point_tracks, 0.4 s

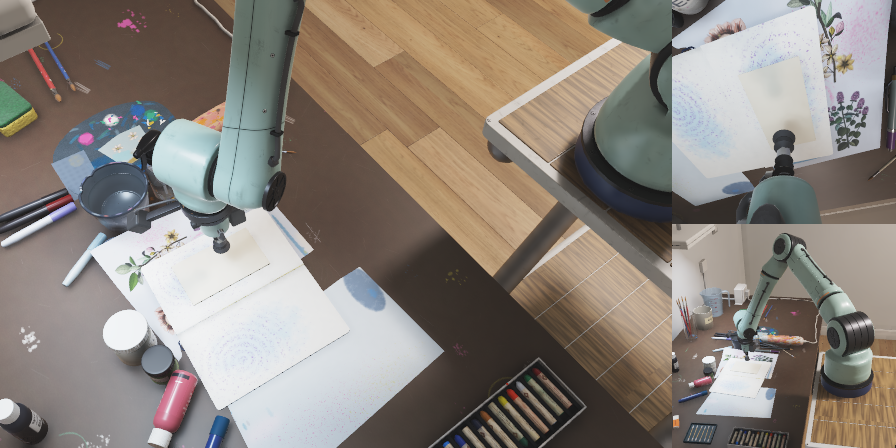R -164 32 925, 1 55 84, -51 -72 48, 40. Camera 843, -1 -55 -84
0: (205.7, 196.8, 0.825)
1: (229.5, 261.0, 0.911)
2: (211.8, 230.2, 0.940)

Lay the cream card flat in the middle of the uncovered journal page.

0: (223.1, 156.7, 0.787)
1: (246.3, 227.7, 0.873)
2: (227.3, 196.7, 0.901)
